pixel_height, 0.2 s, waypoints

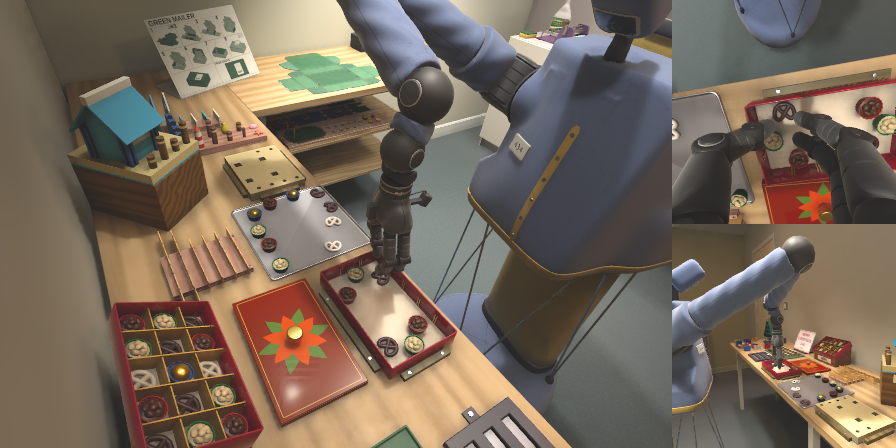R 129 600 596, 0 100 0, 31 0 -95, 24, tips 0 -24 176, 15 22 178, -15 23 178. Base. Camera 674, 3 65 76, 100 -5 0

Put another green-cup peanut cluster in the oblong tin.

R365251085500525500499t500501500i500500500m500500500 B500500500
